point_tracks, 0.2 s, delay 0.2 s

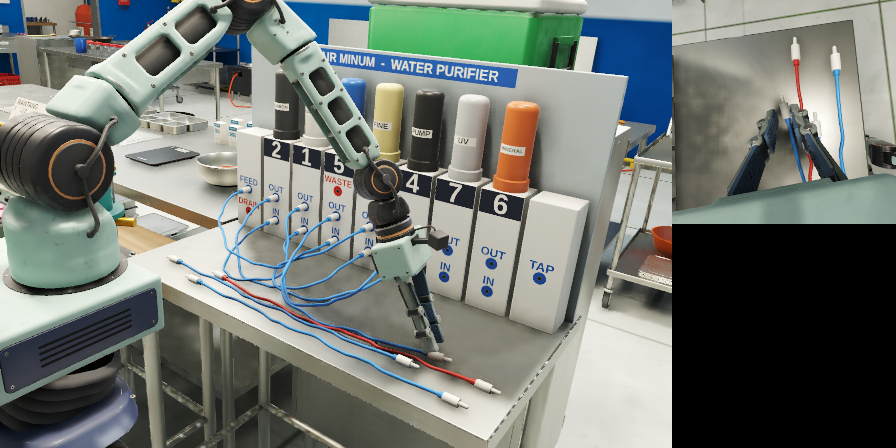R 161 189 978, 33 93 14, -46 29 -84, 23. Base. Camera 563, 5 -93 -36
0: (407.4, 269.6, 0.961)
1: (433.8, 329.0, 0.996)
2: (425.6, 340.5, 0.961)
base: (0.000, 0.000, 0.000)

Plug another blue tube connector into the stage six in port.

0: (407.3, 280.0, 0.966)
1: (434.0, 338.4, 1.002)
2: (426.1, 350.4, 0.966)
